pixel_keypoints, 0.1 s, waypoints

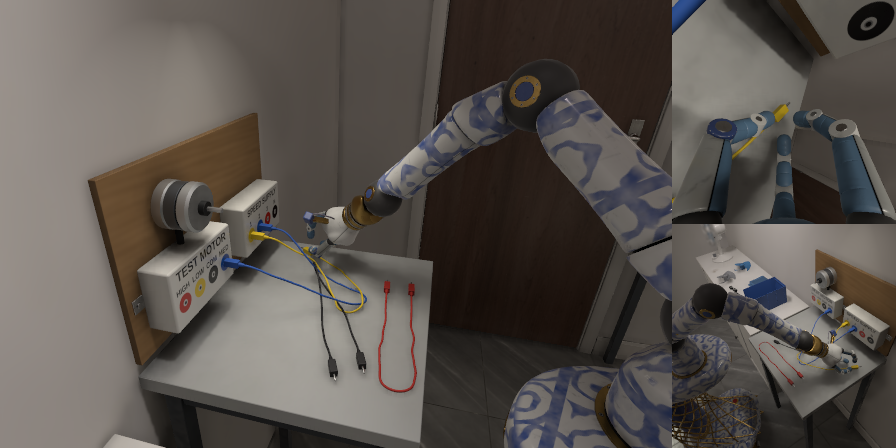R -47 44 977, -55 38 74, 33 -72 61, 26, tips 0 -21 147, 18 11 147, -18 11 147. Camera 505, 2 -90 -43

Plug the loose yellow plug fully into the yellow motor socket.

R499508523469543525475524519t500499500i501501500m499500500
